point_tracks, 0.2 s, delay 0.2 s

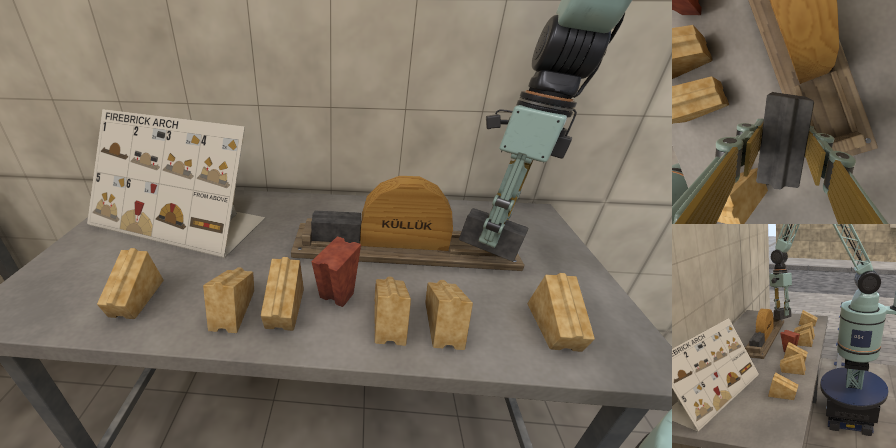R 325 9 747, -16 88 45, 54 -31 78, 54. Camera 514, 0 -85 -53
0: (516.1, 172.3, 0.692)
1: (489.7, 233.3, 0.718)
2: (497.0, 221.8, 0.776)

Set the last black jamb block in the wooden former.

0: (513.8, 158.1, 0.727)
1: (491.7, 216.7, 0.752)
2: (488.0, 206.7, 0.806)
